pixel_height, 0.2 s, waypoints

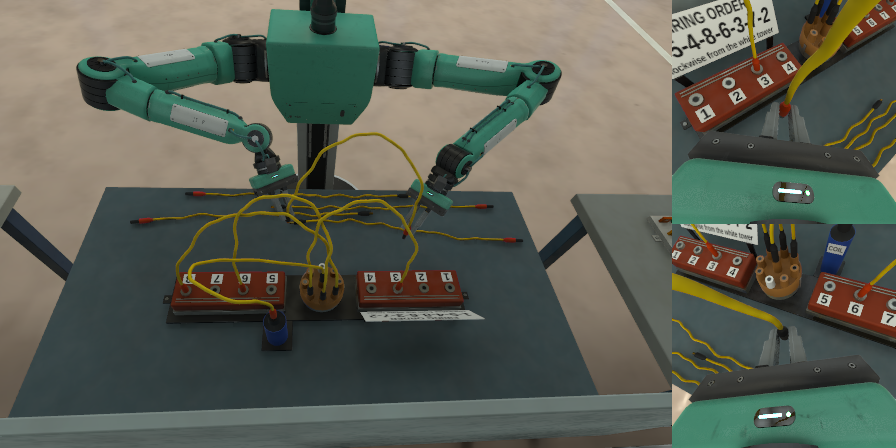R -78 774 577, 36 74 -57, -84 -1 -54, 14. L 255 787 557, -46 70 -54, -77 -1 64, 15. Base. Camera 945, 6 81 58, 100 -7 0

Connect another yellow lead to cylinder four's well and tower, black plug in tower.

R302225170500509500486 L393237153500482500485 B500500500
